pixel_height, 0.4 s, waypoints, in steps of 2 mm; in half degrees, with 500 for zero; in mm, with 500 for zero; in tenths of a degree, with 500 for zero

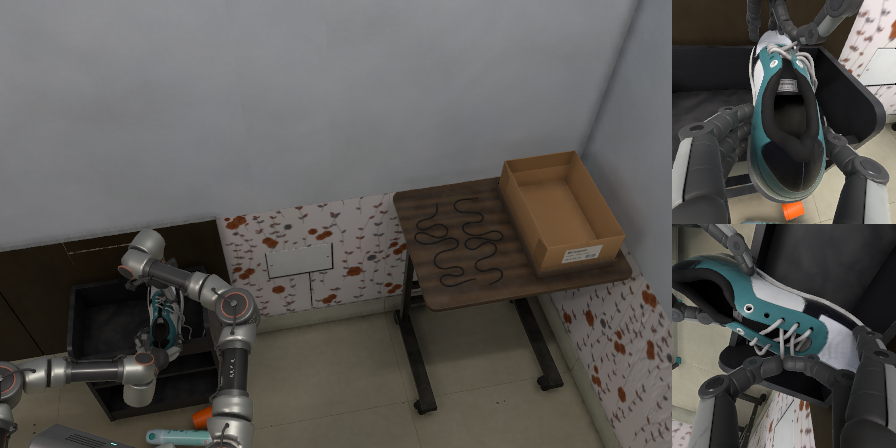R -526 1682 1121, 4 100 -6, -61 7 79, 0, tips 0 -10 129, 23 82 143, 0 6 131, -23 96 135. L -540 1742 1016, 2 43 90, 100 1 -2, 74, tips 0 48 145, 23 -41 147, 0 -43 147, -23 -48 147. Base. Camera 2212, -1 77 64, 100 2 0

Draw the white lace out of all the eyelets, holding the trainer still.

R167296264498501499507t500497500i500518488m500506500r500507494 L161337235500499500485t500474497i500512499m500514499r500512500 B500500500
